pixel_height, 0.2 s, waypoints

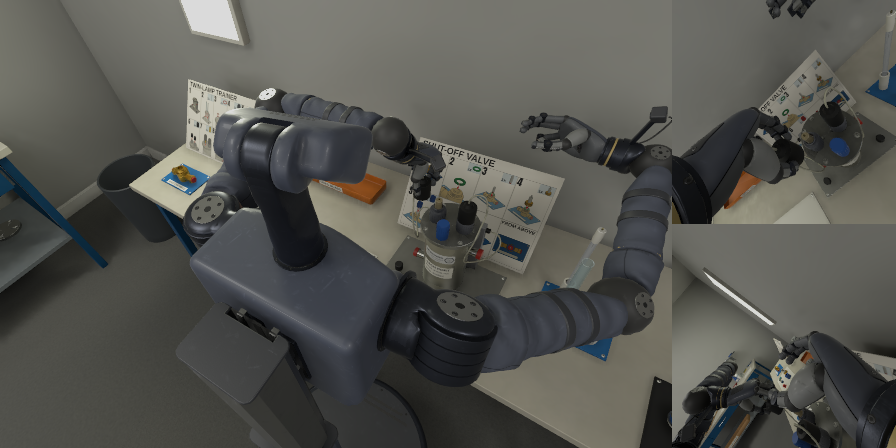R 355 546 688, -100 -1 -2, -2 0 100, 49, tips 15 15 124, 23 79 125, 6 79 125, -10 40 67, -21 39 60. L 134 655 680, 0 100 0, -72 0 -70, 34, tips 15 -21 125, 24 -68 126, 6 -72 127, -10 -41 62, -22 -39 57. Base. Camera 1034, -9 75 66, 99 12 0

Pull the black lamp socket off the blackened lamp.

R531134488500500500501t500500500i500500500m500500500l500500500 L402189365500497500485t499492499i500501500m501506498r500500505l500500502 B500500500
